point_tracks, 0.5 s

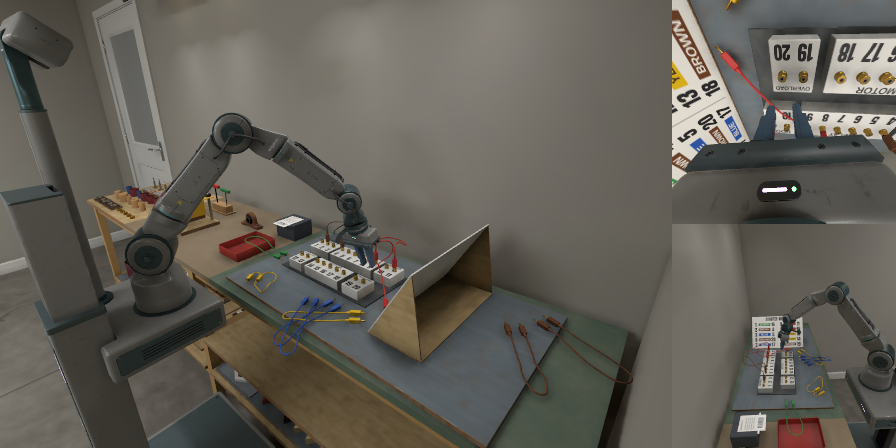R 99 119 1113, 28 85 44, -73 -11 67, 24. Base. Camera 629, -4 -93 -36
0: (356.9, 228.7, 1.060)
1: (372.3, 262.5, 1.098)
2: (361.2, 260.0, 1.128)
base: (0.000, 0.000, 0.000)

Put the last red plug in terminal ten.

0: (374.5, 229.8, 1.058)
1: (383.7, 268.6, 1.077)
2: (369.0, 266.6, 1.101)
